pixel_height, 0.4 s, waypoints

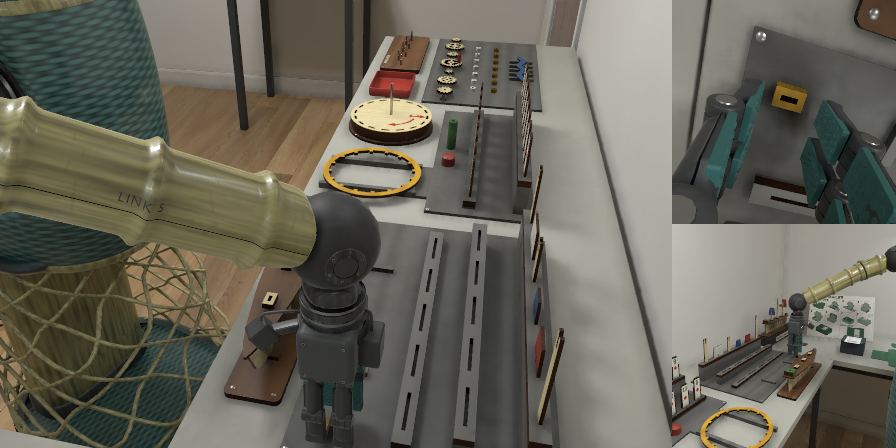R -8 555 453, 0 100 0, 23 0 97, 39. Base. Camera 591, -1 56 83, 100 1 0

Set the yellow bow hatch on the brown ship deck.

R334421020501500500500 B500500500
